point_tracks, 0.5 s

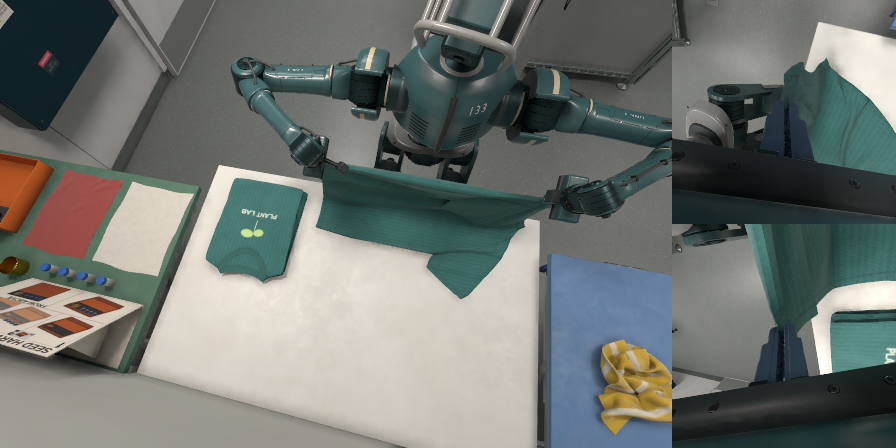R -39 -185 968, 15 -5 99, -19 98 8, 4. L 580 -67 884, 15 -6 99, -19 98 9, 3. Base. Camera 1886, -6 -35 -93
0: (313.1, 154.8, 0.849)
1: (322.7, 157.1, 0.967)
2: (321.3, 165.0, 0.969)
10: (573.0, 198.1, 0.766)
11: (546.8, 202.7, 0.885)
12: (548.9, 194.4, 0.883)
base: (0.000, 0.000, 0.000)

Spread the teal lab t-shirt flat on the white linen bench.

0: (311.3, 171.5, 0.861)
1: (320.8, 171.6, 0.979)
2: (319.6, 178.6, 0.981)
10: (566.6, 215.2, 0.778)
11: (541.7, 217.1, 0.897)
12: (543.5, 209.7, 0.896)
